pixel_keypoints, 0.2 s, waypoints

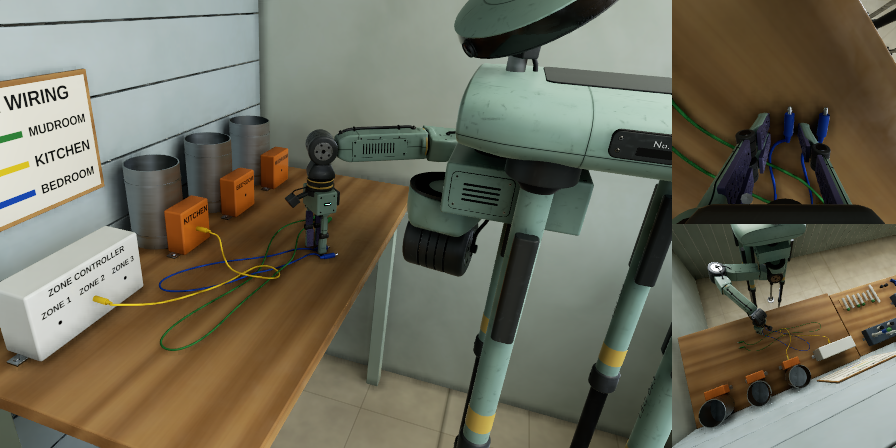R -45 46 1229, -5 90 43, 46 40 -79, 34. Base. Camera 1432, 5 -90 -43

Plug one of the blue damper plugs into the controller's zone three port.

R483463500477521500486535501 B499500500
